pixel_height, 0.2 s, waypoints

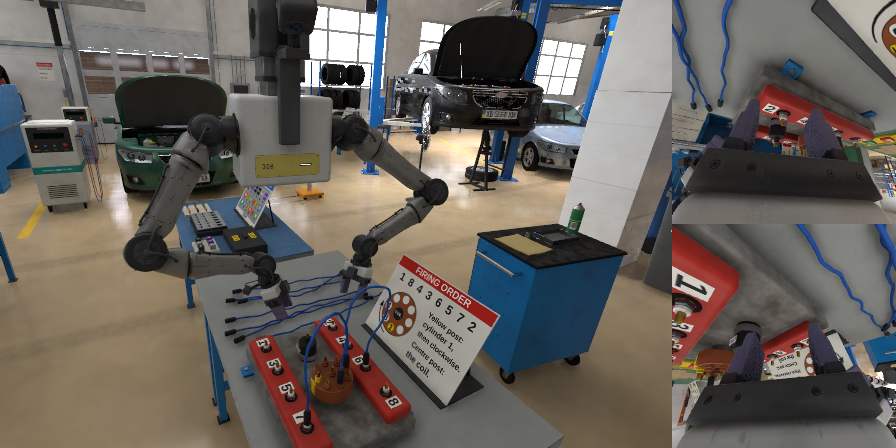R -147 697 985, 39 92 -4, 10 0 100, 56. L 80 688 1083, -24 92 -30, 78 0 -62, 56. Base. Camera 849, 1 37 93, 100 -4 0

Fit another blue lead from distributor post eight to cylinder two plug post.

R265305130500478531504 L351281147522518479504 B500500500
